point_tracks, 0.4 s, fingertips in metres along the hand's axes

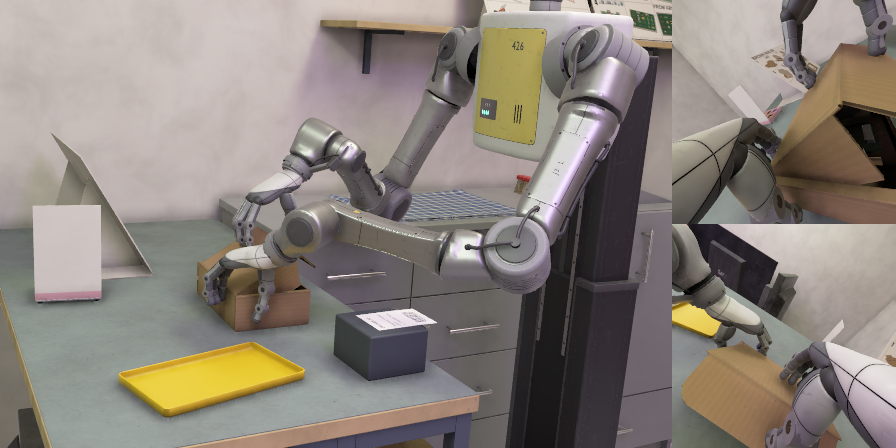R -133 37 1608, -4 99 11, -88 2 -48, 71, tips 11 7 133, 25 93 135, 6 94 135, -11 94 132. L -177 148 1484, -24 91 35, 86 36 -37, 70, tips 12 -8 134, 25 -94 135, 7 -94 135, -11 -94 132. Base. Camera 522, 6 -97 -22
0: (269.7, 181.0, 1.594)
1: (288.7, 240.9, 1.629)
2: (246.5, 242.4, 1.586)
3 thumb: (0.011, 0.007, 0.133)
4 index: (0.025, 0.093, 0.135)
5 middle: (0.006, 0.094, 0.135)
6 ring: (-0.011, 0.094, 0.132)
10: (251.1, 245.0, 1.442)
11: (258.0, 314.1, 1.467)
12: (218.2, 294.4, 1.500)
13 thumb: (0.012, -0.008, 0.134)
14 index: (0.025, -0.094, 0.135)
15 middle: (0.007, -0.094, 0.135)
16 ring: (-0.011, -0.094, 0.132)
base: (0.000, 0.000, 0.000)

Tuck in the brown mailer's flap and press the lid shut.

0: (263.2, 188.6, 1.593)
1: (276.2, 249.9, 1.622)
2: (239.2, 248.7, 1.583)
3 thumb: (0.011, 0.010, 0.134)
10: (251.0, 245.1, 1.442)
11: (257.9, 314.1, 1.467)
12: (218.3, 294.5, 1.500)
13 thumb: (0.012, -0.008, 0.133)
